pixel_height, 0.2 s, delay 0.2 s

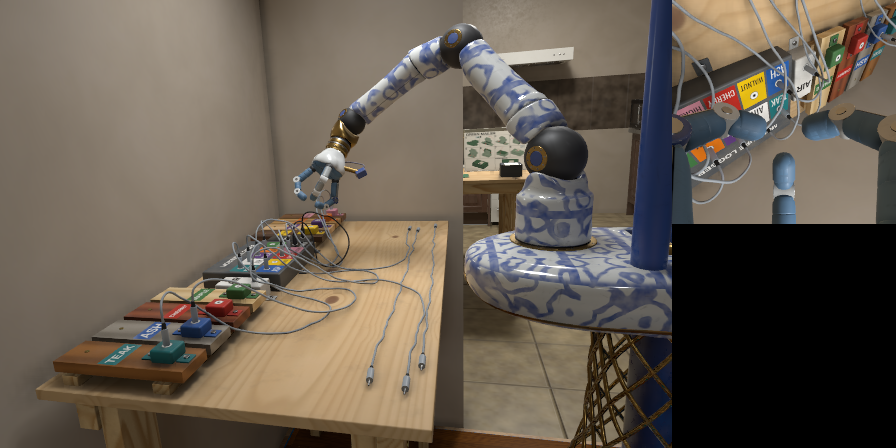R -77 210 1139, -47 74 -49, -60 -67 -44, 30, tips 0 -23 132, 20 11 133, -20 11 133. Base. Camera 395, -1 23 97, 100 6 0

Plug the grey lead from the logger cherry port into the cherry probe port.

R324214174496505486501t500500500i499499500m501500500 B500500500
